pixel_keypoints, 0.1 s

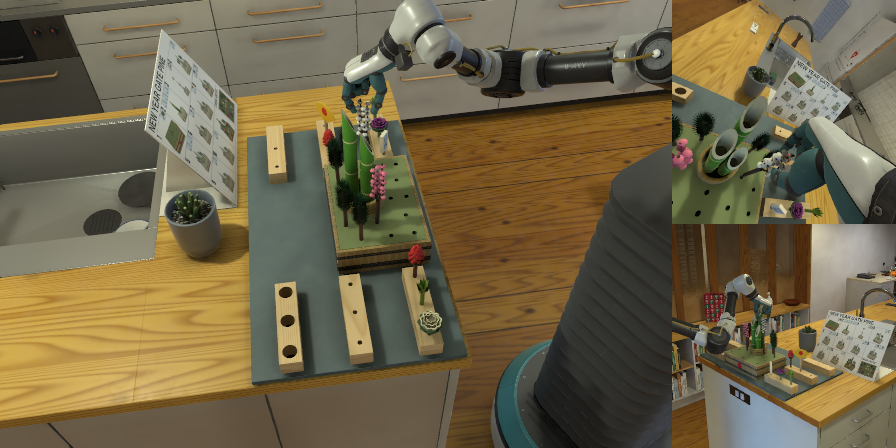R 58 -240 1247, 6 67 74, -99 -8 15, 15, tips 15 26 124, 15 67 125, 7 45 63, -10 43 56, -22 41 51. Base. Camera 1054, -6 -67 -74

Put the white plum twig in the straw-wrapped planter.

R526256504532331504522330503t501514496i502487496m500500500r500500500l501499501 B500500500
